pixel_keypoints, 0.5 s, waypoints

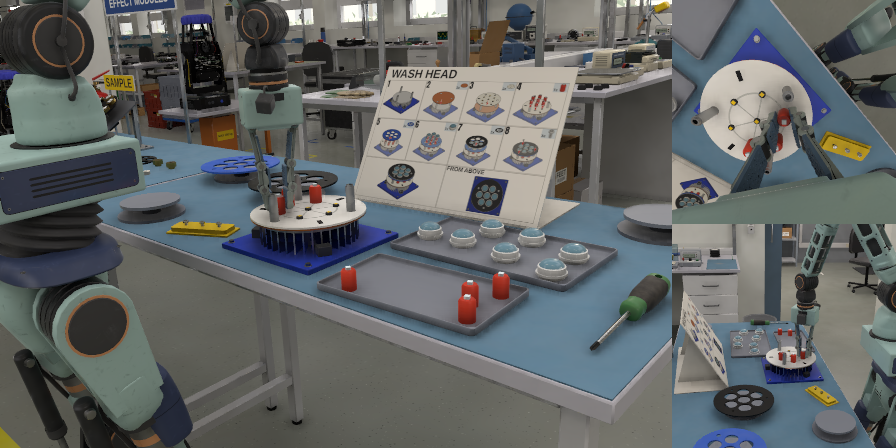R -98 -46 1108, 6 95 30, -96 13 -25, 20. Base. Camera 371, -6 -95 -30

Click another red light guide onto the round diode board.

R437365504448469502437471506
